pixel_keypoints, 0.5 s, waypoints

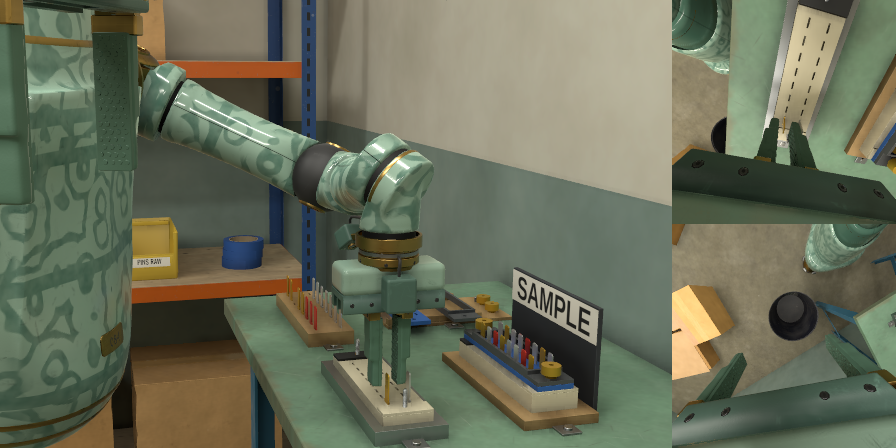R -130 -31 419, -1 98 18, 14 -18 97, 110. L 54 158 919, 0 98 18, 96 -4 26, 16. Base. Camera 384, 1 -98 -18

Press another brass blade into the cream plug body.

R222088500 L530501568544653565515657565 B500500500
